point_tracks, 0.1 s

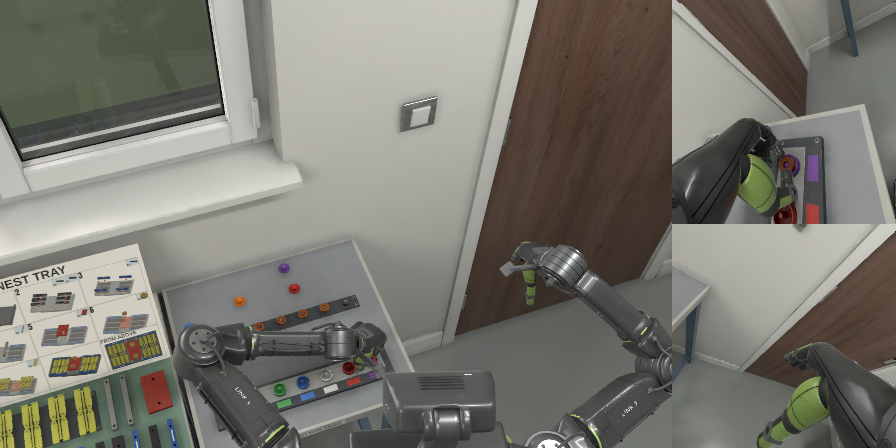R 411 121 1651, 0 62 78, -8 -78 62, 96, tips 15 -12 123, 21 106 124, 4 106 125, -13 107 122, -28 104 102. L 81 317 1775, -1 62 78, -65 59 -48, 8, tips 18 -30 107, 18 -63 108, 6 -44 67, -10 -41 59, -21 -41 53. Base. Camera 2406, 0 -62 -78
0: (534.2, 245.3, 1.558)
1: (529.0, 300.6, 1.615)
2: (516.7, 256.9, 1.687)
3: (0.015, -0.012, 0.123)
4: (0.021, 0.106, 0.124)
5: (0.004, 0.106, 0.125)
6: (-0.013, 0.107, 0.122)
7: (-0.028, 0.104, 0.102)
10: (371.5, 331.8, 1.681)
11: (365.4, 361.9, 1.768)
12: (372.9, 353.8, 1.781)
13: (0.018, -0.030, 0.107)
14: (0.018, -0.063, 0.108)
15: (0.006, -0.044, 0.067)
16: (-0.010, -0.041, 0.059)
17: (-0.021, -0.041, 0.053)
base: (0.000, 0.000, 0.000)

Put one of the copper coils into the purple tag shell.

0: (534.3, 245.4, 1.557)
1: (529.1, 300.6, 1.615)
2: (516.7, 256.9, 1.687)
10: (371.5, 331.9, 1.681)
11: (366.0, 361.3, 1.769)
12: (372.4, 354.4, 1.780)
13: (0.017, -0.031, 0.105)
14: (0.019, -0.059, 0.106)
16: (-0.010, -0.041, 0.060)
17: (-0.021, -0.041, 0.054)
